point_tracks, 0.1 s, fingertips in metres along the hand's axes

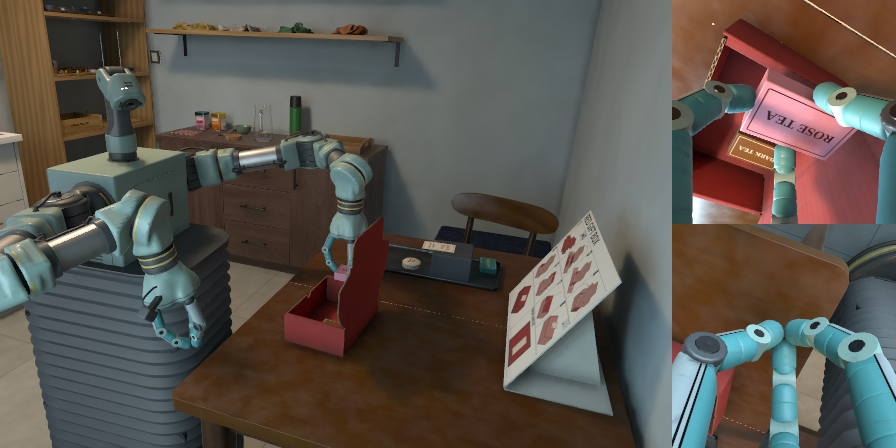R -256 202 876, 22 89 40, -81 -6 58, 3, tips 0 -9 146, 8 4 147, -8 5 146. L 27 110 1205, -3 94 35, 80 -19 57, 49, tips 0 32 146, 25 -16 145, -32 -18 146. Base. Camera 620, 4 -94 -34
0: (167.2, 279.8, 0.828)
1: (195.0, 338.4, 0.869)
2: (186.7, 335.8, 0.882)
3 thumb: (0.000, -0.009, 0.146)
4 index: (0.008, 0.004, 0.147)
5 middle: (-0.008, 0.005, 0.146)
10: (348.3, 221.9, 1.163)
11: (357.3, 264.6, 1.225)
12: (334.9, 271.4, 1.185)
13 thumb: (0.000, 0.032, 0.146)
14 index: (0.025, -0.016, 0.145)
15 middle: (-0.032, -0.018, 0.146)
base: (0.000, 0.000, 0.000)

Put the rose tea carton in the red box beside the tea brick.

0: (167.2, 279.7, 0.828)
1: (195.1, 338.3, 0.869)
2: (186.7, 335.7, 0.883)
4 index: (0.008, 0.005, 0.146)
5 middle: (-0.009, 0.005, 0.147)
10: (343.5, 231.2, 1.113)
11: (350.8, 276.2, 1.170)
12: (332.3, 282.0, 1.139)
13 thumb: (0.000, 0.024, 0.144)
14 index: (0.022, -0.013, 0.144)
15 middle: (-0.023, -0.008, 0.143)
